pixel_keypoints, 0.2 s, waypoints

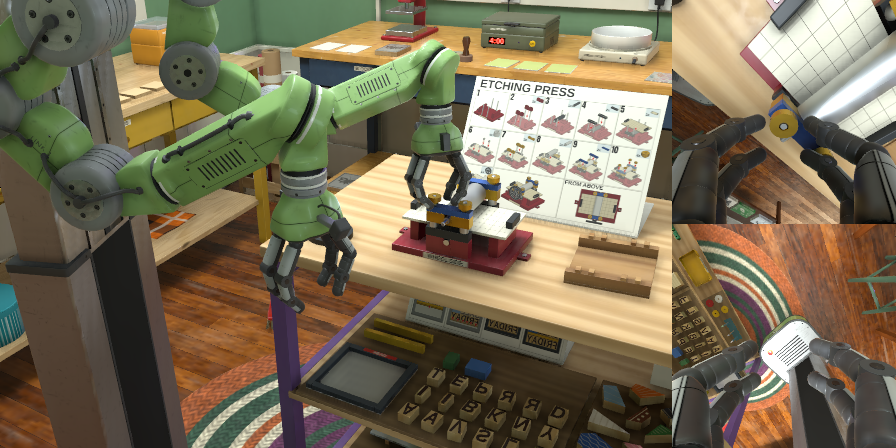R -34 90 1012, 4 90 43, -81 28 -52, 48, tips 18 -32 146, 18 32 147, -18 32 146, -18 -32 147. L 198 -50 1421, 7 94 32, 96 -15 23, 35, tips 18 26 147, 18 -26 147, -18 -25 147, -18 25 146. Base. Camera 715, -4 -90 -43

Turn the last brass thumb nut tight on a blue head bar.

R469478500495584501453610499t500499500i500500500m500500500r500500500 L600369500614452511594466494t500500500i500499500m500500500r500500500 B500500500
